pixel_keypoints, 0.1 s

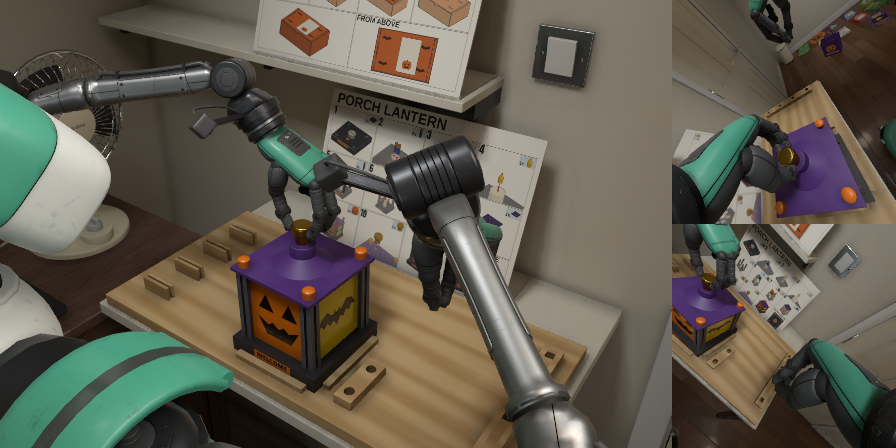R 108 77 724, 0 85 52, 42 -47 77, 0, tips 15 40 123, 23 48 125, 6 49 124, -10 42 61, -21 40 54. L -49 2 945, 1 85 53, -90 -23 38, 24, tips 16 -28 124, 24 -67 125, 6 -66 125, -10 -43 56, -22 -42 50. Base. Camera 1556, 0 -86 -52

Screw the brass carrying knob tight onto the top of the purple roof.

R608461500t500502499i500503500m500500500r500500499l500500499 L463385501461495501471508498t501483495i499507498m500508497r500501500l501500500 B500500500
